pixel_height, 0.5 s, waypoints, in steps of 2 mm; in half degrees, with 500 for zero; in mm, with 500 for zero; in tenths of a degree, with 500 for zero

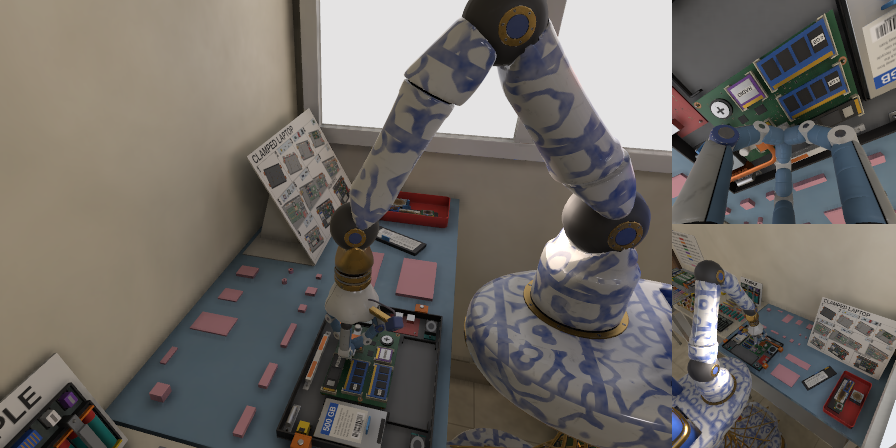R 25 573 556, -1 100 0, -97 -1 -25, 0, tips 0 -7 133, 6 4 134, -7 4 134. Base. Camera 1401, 0 50 87, 100 0 0

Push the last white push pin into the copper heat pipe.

R350352407500500500507t500516488i479488480m522489480 B500500500
